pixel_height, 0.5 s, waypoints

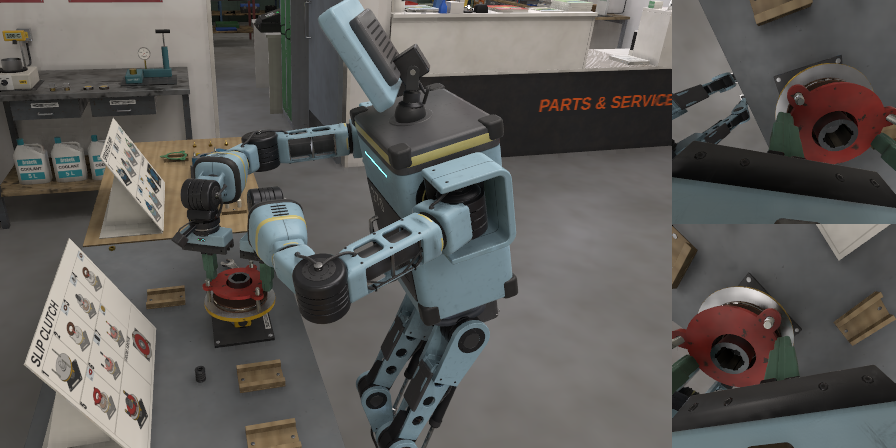R -281 728 1192, 5 100 -2, -96 5 28, 0. L -145 728 1152, -1 100 0, -96 -1 28, 0. Base. Camera 855, 1 44 90, 100 -2 0

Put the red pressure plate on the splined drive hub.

R215283105499499497501 L264291107500500503500
